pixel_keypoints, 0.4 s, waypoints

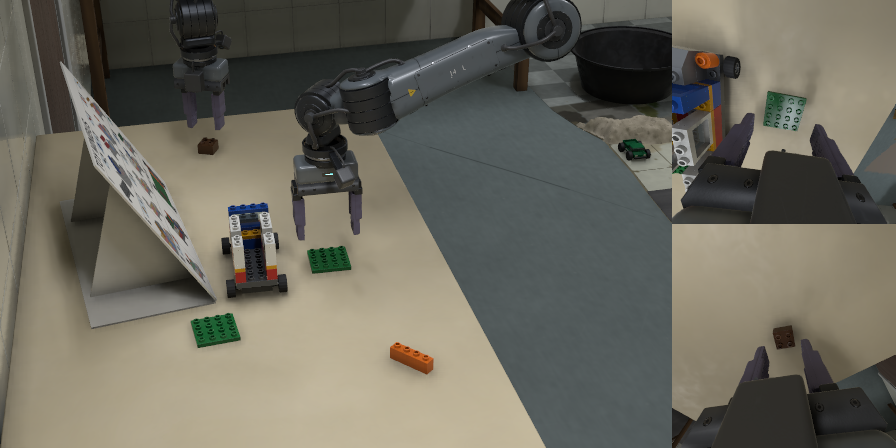R -252 -200 2087, 3 87 50, -97 -10 23, 45. L -13 5 1720, 3 87 50, 99 -10 12, 77. Base. Camera 925, -3 -87 -50

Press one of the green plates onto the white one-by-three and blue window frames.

R364258500 L489446515 B500500500
